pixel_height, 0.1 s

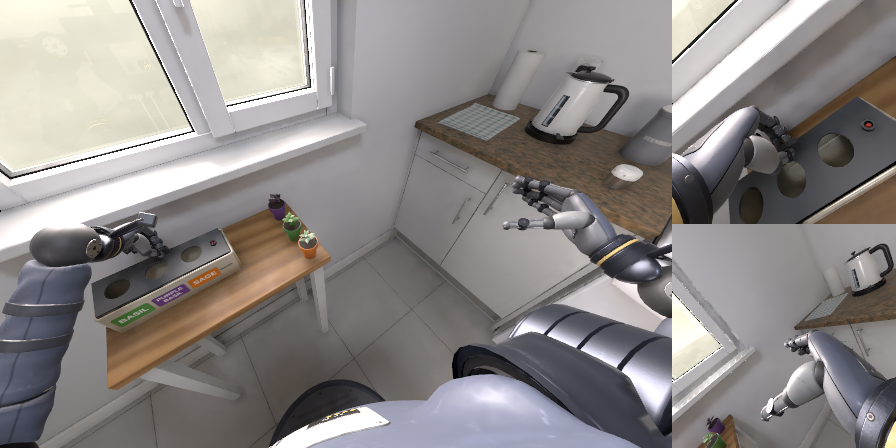R 350 295 321, -80 26 55, 51 -20 84, 96, tips 15 -12 123, 21 106 124, 4 106 125, -13 107 122, -28 104 102. L -456 474 330, 5 99 10, 50 6 -86, 7, tips 17 -38 123, 21 -60 124, 4 -59 122, -10 -40 66, -21 -39 60. Base. Camera 590, 0 75 67, 100 0 0

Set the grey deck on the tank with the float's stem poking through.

R515201295 L158251113499500499493t501483493i499508497m500506497r500500500l500500500 B500500500
